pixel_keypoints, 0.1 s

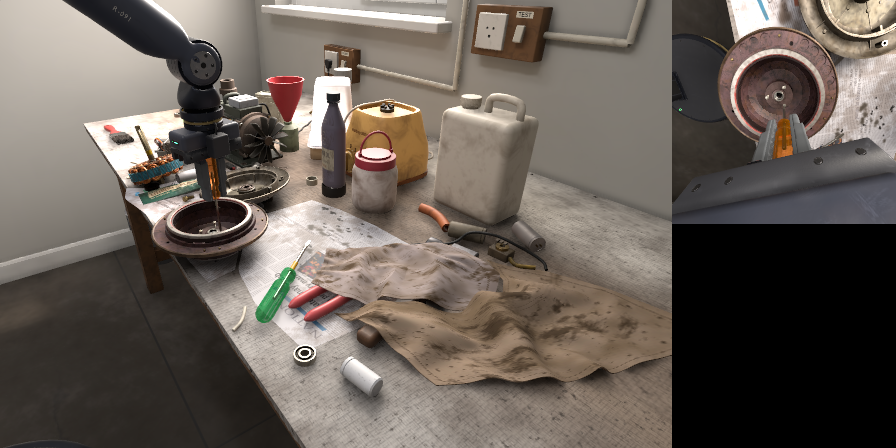R -222 -59 790, 0 87 49, 67 -37 65, 19. Base. Camera 461, 0 -87 -49

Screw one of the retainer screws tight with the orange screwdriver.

R368357502373454515384451490 B500500500
